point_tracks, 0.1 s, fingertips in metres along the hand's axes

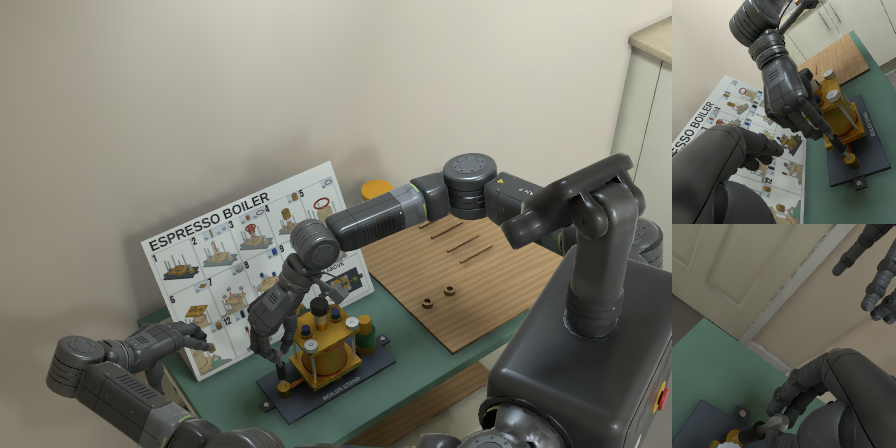R -104 230 1482, 6 74 67, -84 40 -37, 6, tips 15 37 124, 24 59 125, 7 58 125, -10 41 61, -21 40 55. L -257 246 1363, 24 57 79, -60 73 -34, 96, tips 15 12 123, 21 -106 124, 4 -106 125, -13 -107 122, -28 -104 102. Base. Camera 1281, -6 -75 -66
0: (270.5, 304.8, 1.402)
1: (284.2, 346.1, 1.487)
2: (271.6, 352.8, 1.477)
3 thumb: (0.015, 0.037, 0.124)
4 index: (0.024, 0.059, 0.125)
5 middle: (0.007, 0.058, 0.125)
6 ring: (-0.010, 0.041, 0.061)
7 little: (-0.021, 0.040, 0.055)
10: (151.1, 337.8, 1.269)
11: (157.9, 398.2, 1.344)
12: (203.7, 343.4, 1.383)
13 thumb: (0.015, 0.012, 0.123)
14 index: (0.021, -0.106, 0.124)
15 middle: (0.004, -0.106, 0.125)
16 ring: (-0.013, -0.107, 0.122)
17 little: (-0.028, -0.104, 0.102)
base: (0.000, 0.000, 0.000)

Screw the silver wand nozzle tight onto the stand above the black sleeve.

0: (270.3, 305.4, 1.401)
1: (283.3, 349.0, 1.482)
2: (272.5, 351.4, 1.479)
3 thumb: (0.017, 0.053, 0.118)
4 index: (0.022, 0.051, 0.122)
5 middle: (0.006, 0.050, 0.121)
6 ring: (-0.010, 0.041, 0.058)
7 little: (-0.021, 0.040, 0.053)
10: (151.1, 337.9, 1.269)
11: (157.9, 398.2, 1.344)
12: (203.7, 343.5, 1.383)
